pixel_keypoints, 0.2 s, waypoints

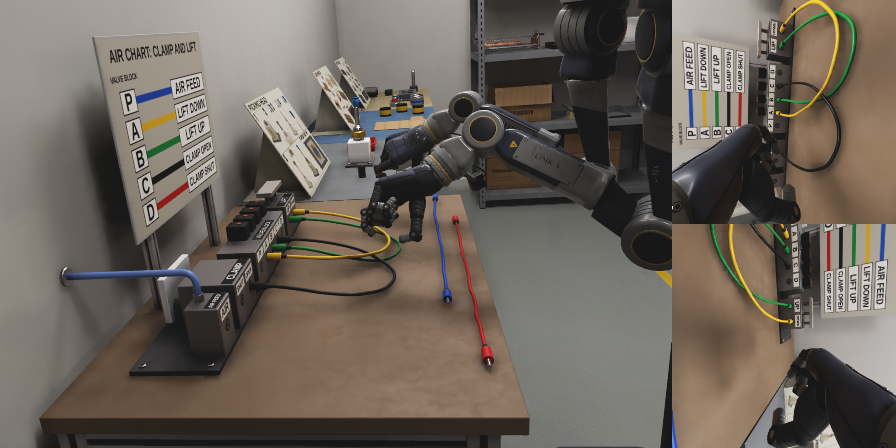R 137 -114 1379, -21 52 83, -93 16 -33, 29, tips 16 17 107, 16 78 108, 7 44 74, -10 40 66, -21 39 59. L 81 28 971, -35 90 -25, 82 16 -56, 29, tips 16 -16 107, 16 -78 108, 6 -43 74, -10 -40 66, -21 -39 59. Base. Camera 1282, -9 -94 -32

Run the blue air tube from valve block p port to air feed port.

R579377506576422505559425511t500500500i500500500m500500500r500500500l499500500 L579432495575531492551525484t499500500i501500500m500500500r500500500l500500499
